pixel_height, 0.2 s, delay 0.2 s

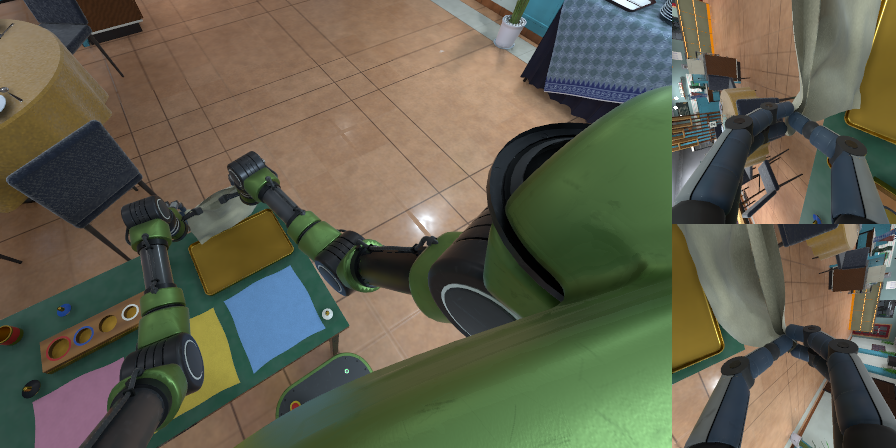R -308 767 583, -51 60 61, -32 -80 52, 0, tips 0 1 144, 12 10 146, -12 14 143. L -470 767 484, -31 59 74, 31 80 -51, 0, tips 0 13 142, 12 2 145, -12 -3 142. Base. Head -32 60. Camera 1006, 0 87 50, 100 0 0

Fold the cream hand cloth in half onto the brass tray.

R234177233503500501500t500520486i500480490m500491497 L176202234503500502500t500483492i500517490m500505498 B500500500 E501500
